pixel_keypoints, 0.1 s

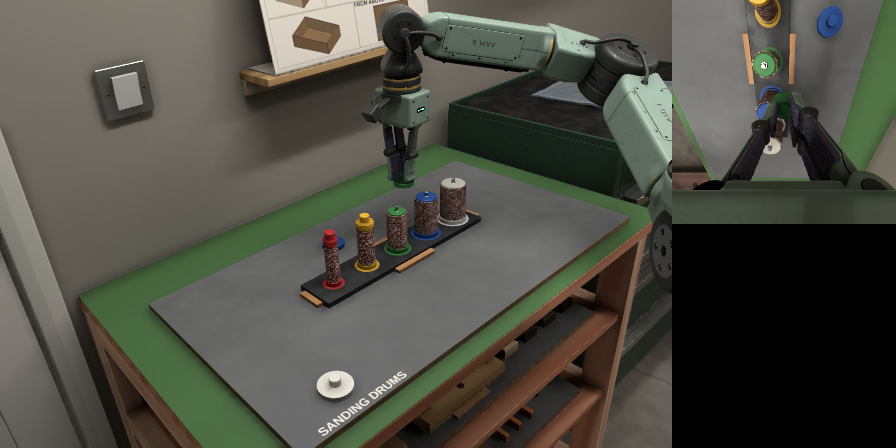R 122 -97 1040, 8 87 48, -64 -33 69, 14. Base. Camera 579, -7 -87 -48

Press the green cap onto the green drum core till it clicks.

R559330465567432468554425465 B500500500
